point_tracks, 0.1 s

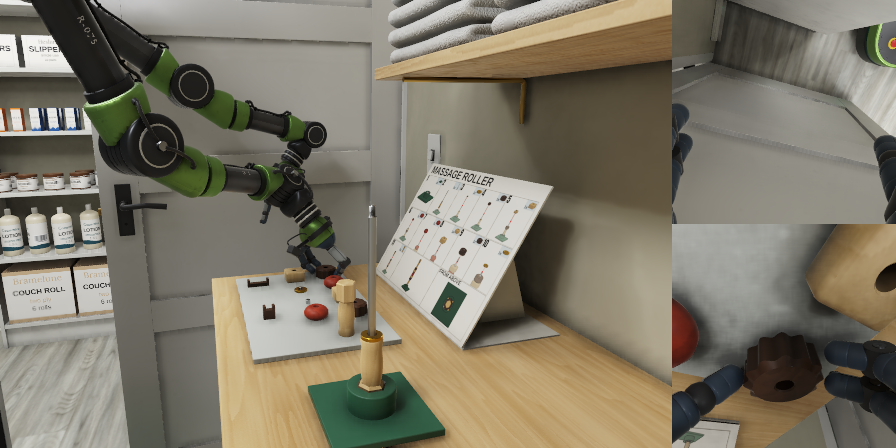R -22 116 1133, 18 83 52, -78 -20 59, 52, tips 0 -35 132, 12 34 134, -12 34 133. L -132 -23 1353, 1 98 22, -89 11 -45, 126, tips 0 75 145, 12 -74 147, -12 -74 147. Base. Camera 378, -1 -98 -22
0: (315.3, 230.3, 1.071)
1: (337.4, 276.3, 1.112)
2: (314.1, 268.3, 1.155)
3: (0.000, -0.035, 0.132)
4: (0.012, 0.034, 0.134)
5: (-0.012, 0.034, 0.133)
10: (286.6, 172.1, 1.327)
11: (263.3, 217.4, 1.320)
12: (311.5, 212.1, 1.386)
13: (0.000, 0.075, 0.145)
14: (0.012, -0.074, 0.147)
15: (-0.012, -0.074, 0.147)
base: (0.000, 0.000, 0.000)

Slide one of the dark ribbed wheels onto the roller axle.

0: (315.4, 231.0, 1.070)
1: (337.2, 276.9, 1.113)
2: (314.3, 269.0, 1.154)
3: (0.000, -0.033, 0.131)
4: (0.012, 0.032, 0.132)
5: (-0.012, 0.032, 0.132)
10: (286.6, 172.2, 1.327)
11: (263.3, 217.5, 1.320)
12: (311.6, 212.2, 1.386)
base: (0.000, 0.000, 0.001)
